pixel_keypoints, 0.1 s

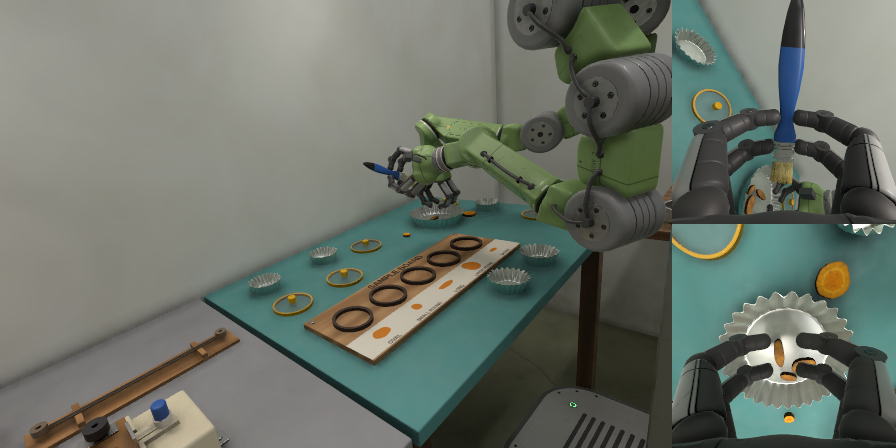R 334 -55 1238, 20 92 33, 62 14 -77, 24, tips 18 -20 131, 18 20 131, -18 20 130, -18 -20 130. L 150 -127 1015, -62 15 77, 2 -98 20, 10, tips 18 15 130, 18 -11 130, -18 -18 130, -18 19 130. Base. Camera 413, -15 -94 -30

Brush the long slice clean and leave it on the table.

R595421498594472504608474498t500500500i500500500m500501500r500499500 L591409500555422499555432501t500495497i499510494m499508497r499490496 B500500500
